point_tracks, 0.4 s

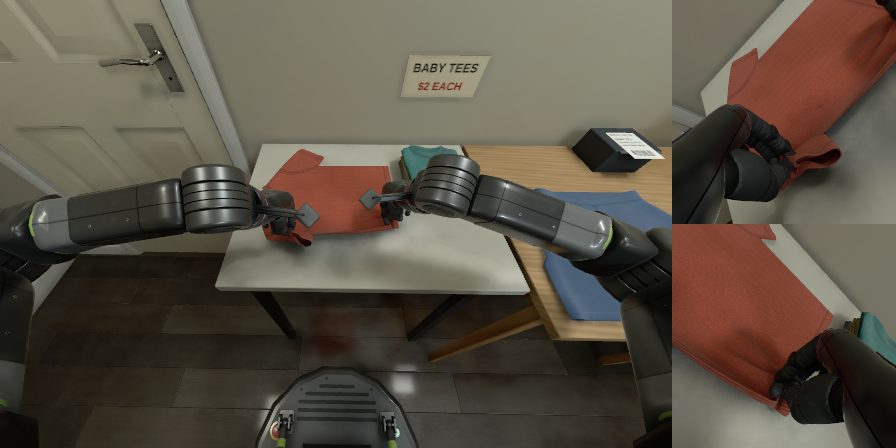R 123 -8 538, 1 62 78, -16 -77 62, 0, tips 13 58 116, 21 47 121, 3 59 127, -12 51 121, -28 53 109. L -106 19 490, -1 63 77, -18 76 -62, 0, tips 16 -52 120, 22 -60 127, 4 -56 125, -12 -50 122, -28 -53 110. Base. Camera 1238, 0 -59 -80
0: (399.0, 179.4, 0.445)
1: (389.7, 223.0, 0.532)
2: (387.1, 216.4, 0.545)
3: (0.013, 0.058, 0.116)
4: (0.021, 0.047, 0.121)
5: (0.003, 0.059, 0.127)
6: (-0.012, 0.051, 0.121)
7: (-0.028, 0.053, 0.109)
10: (272.9, 189.5, 0.397)
11: (282.8, 236.1, 0.483)
12: (285.9, 228.6, 0.496)
13: (0.016, -0.052, 0.120)
14: (0.022, -0.060, 0.127)
15: (0.004, -0.056, 0.125)
16: (-0.012, -0.050, 0.122)
17: (-0.028, -0.053, 0.110)
base: (0.000, 0.000, 0.000)

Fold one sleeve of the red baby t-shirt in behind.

0: (398.0, 170.8, 0.447)
1: (390.3, 218.9, 0.527)
2: (387.7, 212.8, 0.540)
3: (0.019, 0.075, 0.105)
4: (0.020, 0.036, 0.115)
5: (0.004, 0.045, 0.119)
6: (-0.012, 0.051, 0.122)
10: (274.6, 164.5, 0.400)
11: (282.8, 218.3, 0.480)
12: (285.8, 211.7, 0.493)
13: (0.020, -0.076, 0.103)
14: (0.020, -0.033, 0.115)
15: (0.005, -0.045, 0.120)
